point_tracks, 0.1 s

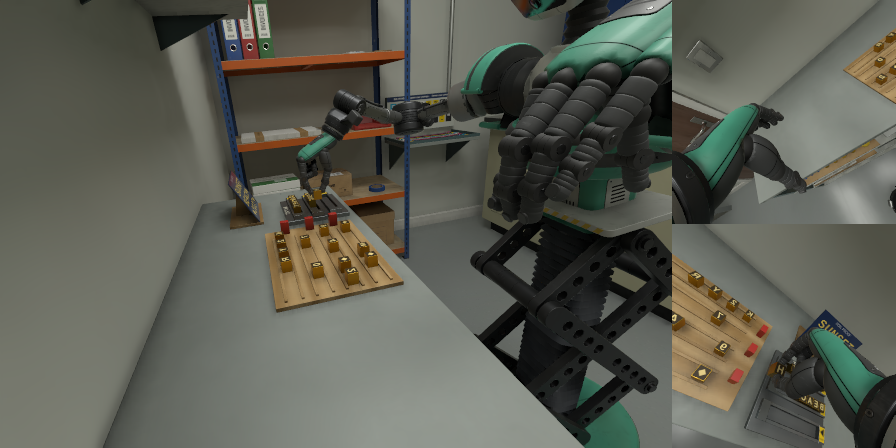R -52 -90 825, 7 93 37, -97 15 -21, 7, tips 15 31 124, 17 60 126, 6 45 63, -10 42 56, -22 42 51. L 183 -28 251, 8 92 38, 98 -15 15, 96, tips 15 12 123, 21 -106 124, 4 -106 125, -12 -107 122, -28 -104 102. Camera 317, -8 -92 -37
0: (310.3, 139.4, 0.780)
1: (319.9, 186.9, 0.828)
2: (309.6, 188.3, 0.822)
3: (0.015, 0.031, 0.124)
4: (0.017, 0.060, 0.126)
5: (0.006, 0.045, 0.063)
6: (-0.010, 0.042, 0.056)
7: (-0.022, 0.042, 0.051)
10: (609.3, 3.6, 0.205)
11: (635.2, 176.8, 0.259)
12: (505.0, 196.7, 0.242)
13: (0.015, 0.012, 0.123)
14: (0.021, -0.106, 0.124)
15: (0.004, -0.106, 0.125)
16: (-0.012, -0.107, 0.122)
17: (-0.028, -0.104, 0.102)

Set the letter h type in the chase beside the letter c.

0: (307.3, 138.0, 0.828)
1: (315.3, 183.2, 0.875)
2: (308.0, 184.1, 0.871)
3: (0.017, 0.048, 0.118)
4: (0.019, 0.043, 0.119)
6: (-0.011, 0.042, 0.056)
7: (-0.021, 0.042, 0.051)
10: (609.4, 3.7, 0.205)
11: (635.5, 177.0, 0.259)
12: (505.1, 197.0, 0.242)
